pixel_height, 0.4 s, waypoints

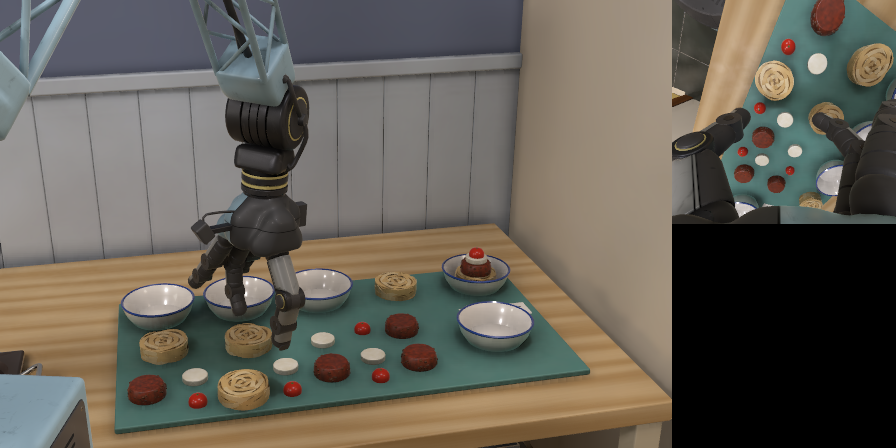R -110 565 1066, -8 100 -3, -59 -2 81, 82, tips 0 -57 176, 30 121 160, 0 48 178, -30 121 160. Base. Camera 665, 0 38 93, 100 1 0

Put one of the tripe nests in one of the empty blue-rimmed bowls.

R247334082502489495488t500506500i500503498m500496499r500503498 B500500500
